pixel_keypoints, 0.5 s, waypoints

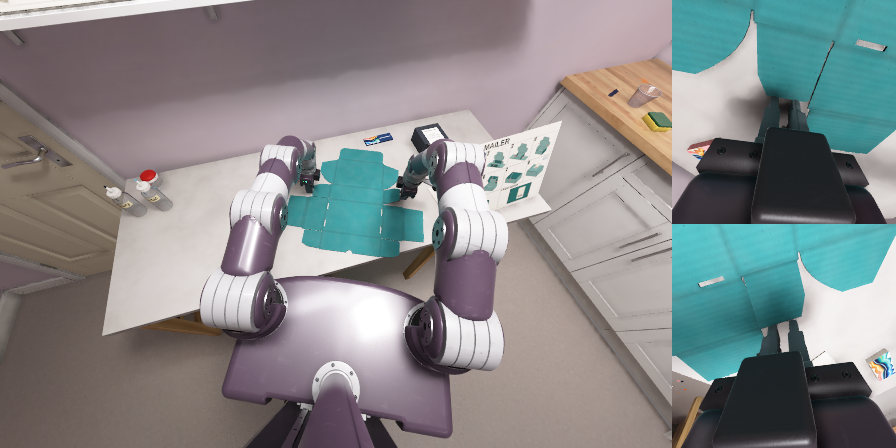R 274 -120 959, 4 29 96, 18 -94 28, 16. L -111 -154 1021, -2 46 89, -14 88 -46, 16. Base. Camera 844, 0 -47 -88

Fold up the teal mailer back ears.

R556420503550455490550441501 L472419502474452501475441501 B500500500
